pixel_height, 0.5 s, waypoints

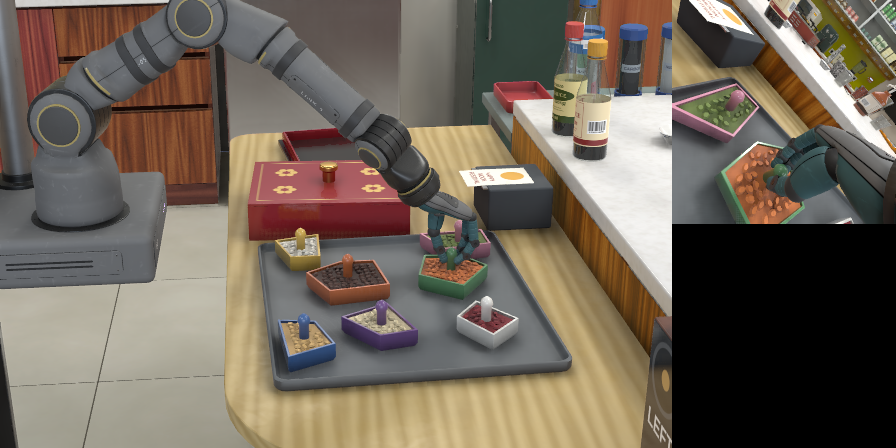R 164 696 1532, 0 100 0, 99 0 10, 7, tips 13 28 105, 20 49 105, 5 48 105. Base. Camera 745, -1 39 92, 100 1 0

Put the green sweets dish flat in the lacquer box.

R451242069500500500493t501508498i499496499m500497499
